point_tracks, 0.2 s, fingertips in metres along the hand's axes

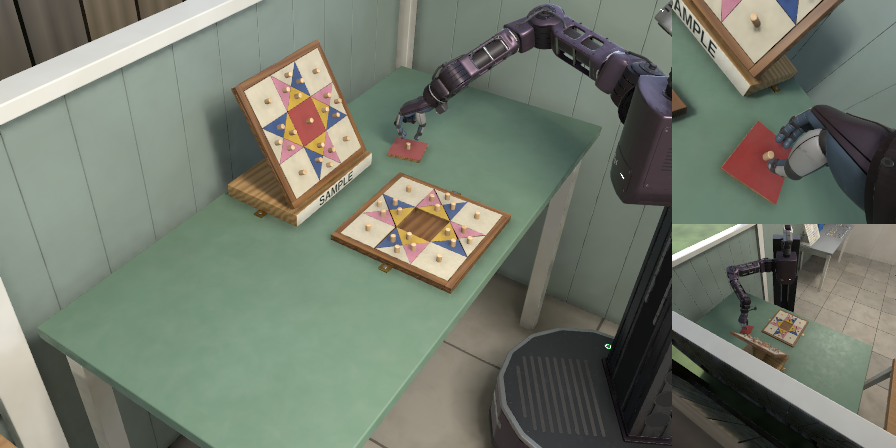R 194 -234 1822, 0 78 63, -93 -22 28, 22, tips 13 22 105, 20 56 105, 5 57 105, -8 33 56, -18 33 50. Base. Camera 1011, 1 -78 -63
0: (412.2, 92.8, 1.746)
1: (416.8, 135.4, 1.816)
2: (401.3, 132.3, 1.828)
3 thumb: (0.013, 0.022, 0.105)
4 index: (0.020, 0.056, 0.105)
5 middle: (0.005, 0.057, 0.105)
6 ring: (-0.008, 0.033, 0.056)
7 little: (-0.018, 0.033, 0.050)
base: (0.000, 0.000, 0.000)

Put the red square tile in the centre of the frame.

0: (411.3, 95.2, 1.753)
1: (415.8, 137.5, 1.822)
2: (400.4, 134.5, 1.834)
3 thumb: (0.013, 0.021, 0.105)
7 little: (-0.018, 0.033, 0.051)
